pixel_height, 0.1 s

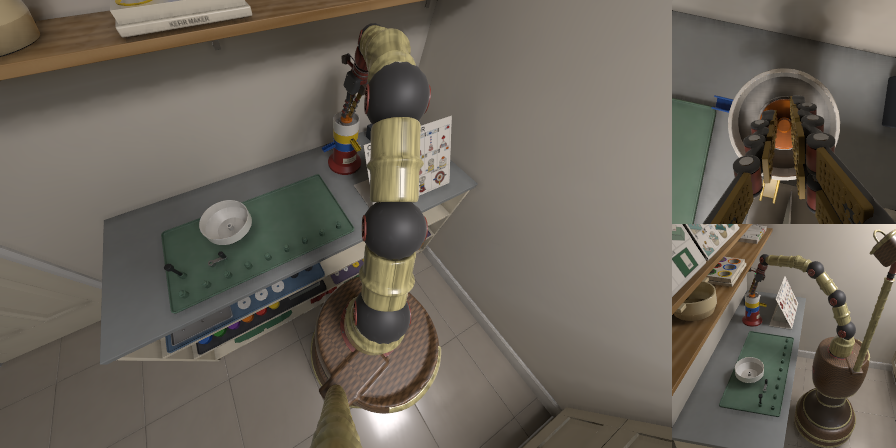R 44 539 874, -22 94 25, 74 0 67, 12. Base. Camera 817, 0 85 53, 100 0 0

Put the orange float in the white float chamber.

R346112273500500500488
